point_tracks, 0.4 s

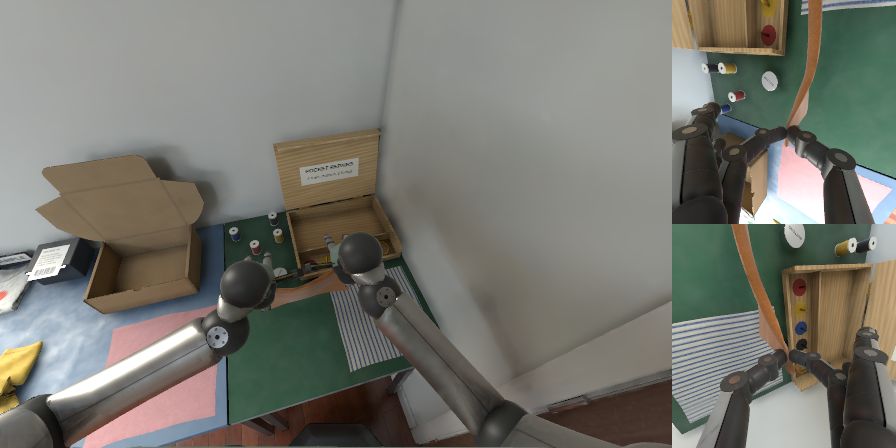R 18 111 716, -11 25 96, -22 -95 23, 0, tips 0 -5 145, 23 86 142, 0 12 145, -23 78 145. L -173 154 681, -12 24 96, 23 95 -21, 0, tips 0 11 144, 23 -78 145, 0 -4 143, -23 -78 145. Base. Head 0 49. Camera 790, 0 -65 -76
0: (349.2, 261.0, 0.601)
1: (342.8, 270.8, 0.714)
2: (341.0, 263.0, 0.718)
3: (0.000, -0.005, 0.145)
4: (0.023, 0.086, 0.142)
5: (0.000, 0.012, 0.145)
6: (-0.023, 0.078, 0.145)
10: (255.7, 285.2, 0.565)
11: (264.0, 290.8, 0.679)
12: (262.5, 282.6, 0.683)
13: (0.000, 0.011, 0.144)
14: (0.023, -0.078, 0.145)
15: (0.000, -0.004, 0.143)
16: (-0.023, -0.078, 0.145)
base: (0.000, 0.000, 0.000)
head: (0.001, 0.856)

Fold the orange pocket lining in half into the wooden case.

0: (380.1, 240.8, 0.634)
1: (368.5, 245.1, 0.752)
2: (366.9, 237.8, 0.753)
3: (0.000, 0.006, 0.140)
4: (0.023, 0.089, 0.140)
5: (0.000, 0.001, 0.140)
10: (295.4, 262.6, 0.597)
11: (295.6, 263.9, 0.714)
12: (293.9, 256.2, 0.715)
13: (0.000, 0.002, 0.140)
14: (0.023, -0.077, 0.145)
15: (0.000, 0.005, 0.139)
16: (-0.023, -0.077, 0.146)
head: (-0.002, 0.856)
